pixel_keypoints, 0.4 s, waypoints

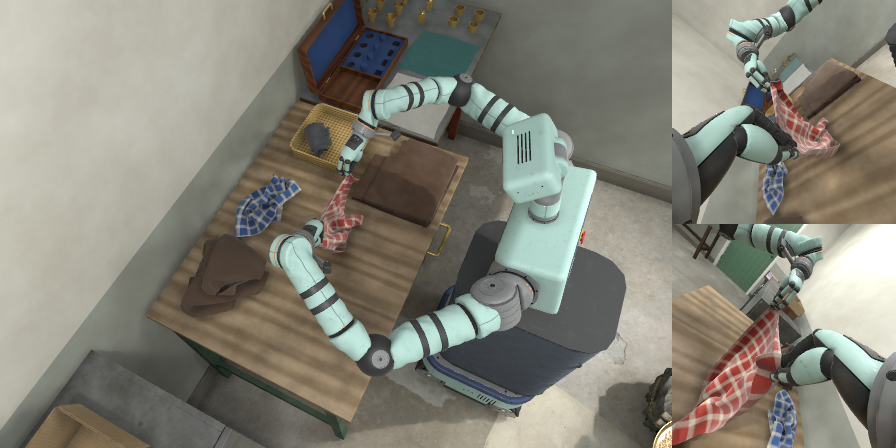R 31 -138 1325, -13 65 75, -65 51 -56, 0, tips 13 34 105, 18 45 106, 3 40 106. L -46 43 1226, 8 37 93, -25 91 -34, 0, tips 13 -33 105, 18 -43 106, 4 -44 106. Base. Camera 2148, -5 -50 -86

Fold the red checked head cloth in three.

R516372501511420501507425501t504536479i497475486m502487492 L474495500478530498481515500t504466480i497522488m500514492 B500499500
